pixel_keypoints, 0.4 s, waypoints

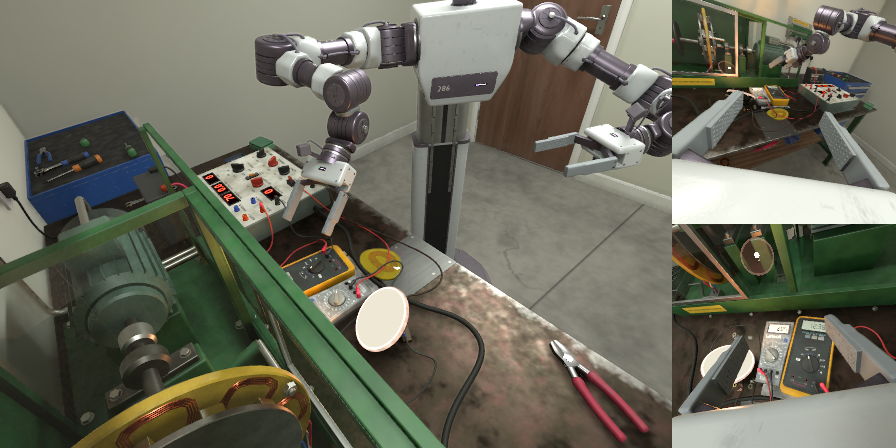R -61 -5 772, -39 92 -9, -77 -27 57, 104. L 453 -138 752, -98 20 5, -8 -59 80, 104. Camera 676, -11 -77 -62

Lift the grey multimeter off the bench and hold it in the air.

R522513441520612501488561520 L775380501701380501734420501
